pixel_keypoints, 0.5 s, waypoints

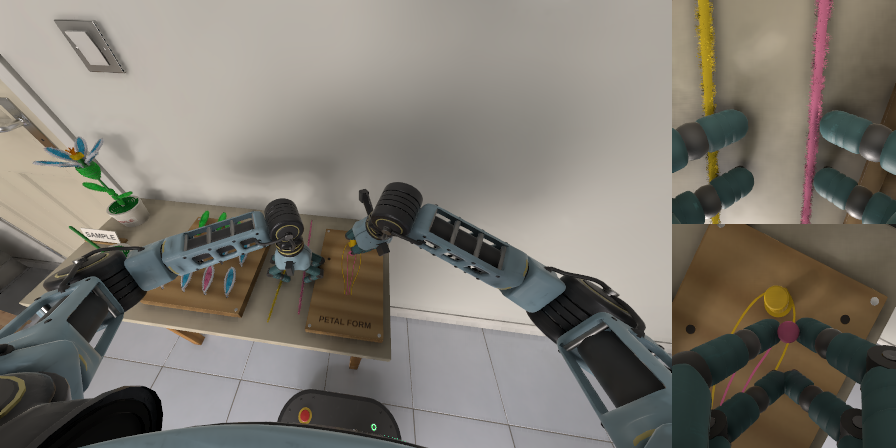R 67 47 572, -14 31 94, 94 -25 22, 5, tips 18 -8 130, 19 13 131, -19 5 130, -19 -5 130. L -99 140 608, 1 66 75, 100 2 -3, 34, tips 19 25 109, 19 -25 110, -19 -25 110, -19 25 110. Base. Head 7 48. Camera 522, 0 -66 -75

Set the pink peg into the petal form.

R531517510515537509521534506t500523486i500464477m500469476r500531477 L456540503474577503451577503t500500500i500498501m500498502r500506502 E500500
